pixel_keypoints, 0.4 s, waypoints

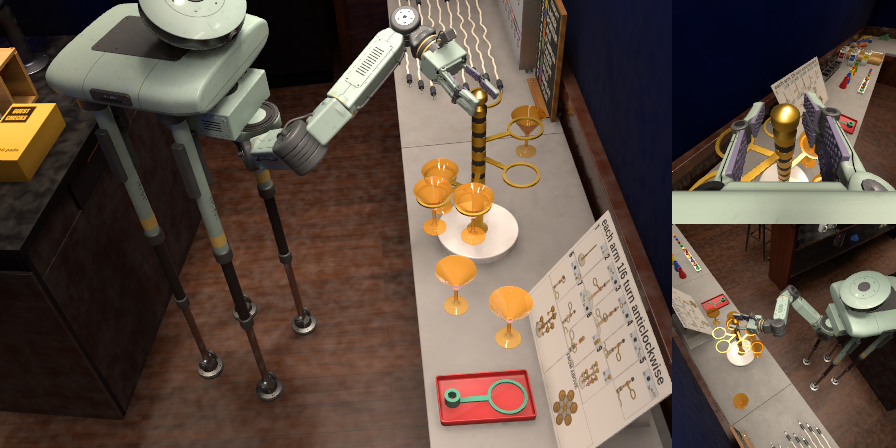R 304 -267 1540, 60 70 -37, -79 49 -35, 49. Base. Camera 2209, -12 -70 -70

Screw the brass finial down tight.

R603260499652300500633320500 B500500500
